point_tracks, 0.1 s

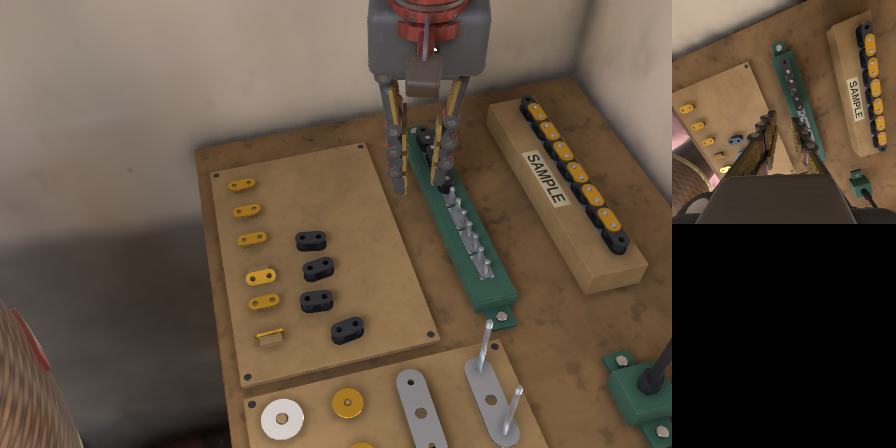R 81 -57 631, 6 64 77, 99 3 -10, 23. Base. Camera 1281, -6 -64 -76
0: (424.6, 60.0, 0.539)
1: (396.3, 163.0, 0.633)
2: (441.3, 163.9, 0.628)
base: (0.000, 0.000, 0.000)

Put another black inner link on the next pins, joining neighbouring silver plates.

0: (389.9, 77.3, 0.524)
1: (367.9, 175.1, 0.623)
2: (410.9, 186.5, 0.610)
